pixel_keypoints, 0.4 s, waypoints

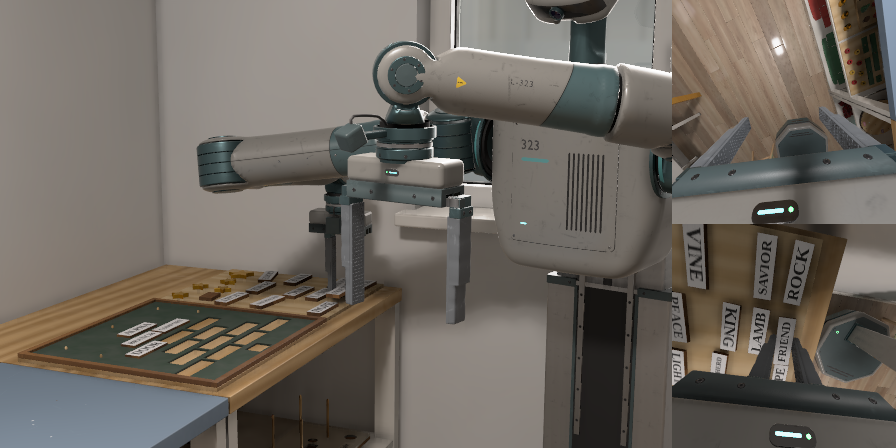R 10 134 2254, 1 98 18, 92 6 -38, 29. L 77 89 1189, 0 98 18, -78 -11 61, 128. Camera 572, 0 -98 -18

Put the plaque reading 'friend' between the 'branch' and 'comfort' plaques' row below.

R449514452441597452459600453 L567461499515600500621631500
